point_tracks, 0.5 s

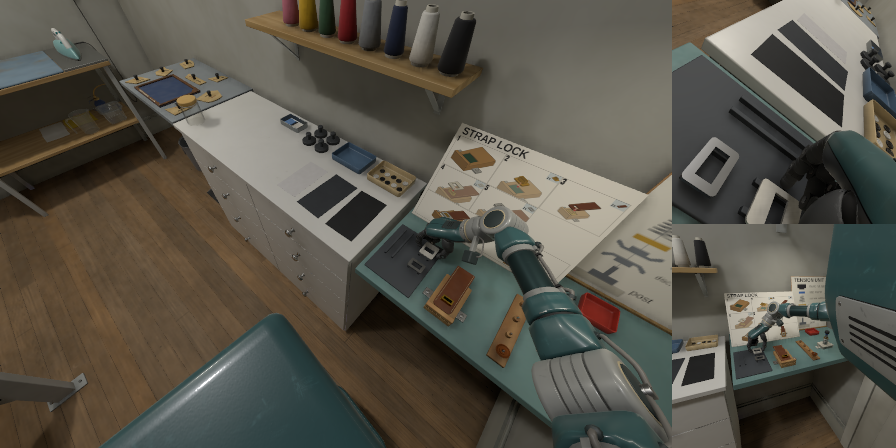R 275 74 743, -1 60 80, -75 -54 39, 30, tips 15 16 124, 15 78 125, 6 44 74, -10 41 66, -21 39 60. Base. Camera 655, 0 -61 -79
0: (443.3, 224.1, 0.647)
1: (436.5, 253.3, 0.734)
2: (421.2, 243.4, 0.753)
3: (0.015, 0.016, 0.124)
4: (0.015, 0.078, 0.125)
5: (0.006, 0.044, 0.074)
6: (-0.010, 0.041, 0.066)
7: (-0.021, 0.039, 0.060)
base: (0.000, 0.000, 0.000)

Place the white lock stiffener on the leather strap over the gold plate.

0: (443.4, 224.0, 0.647)
1: (433.2, 251.0, 0.738)
2: (424.7, 245.5, 0.749)
3: (0.016, 0.032, 0.122)
4: (0.017, 0.061, 0.123)
5: (0.006, 0.044, 0.072)
6: (-0.010, 0.041, 0.064)
7: (-0.021, 0.039, 0.058)
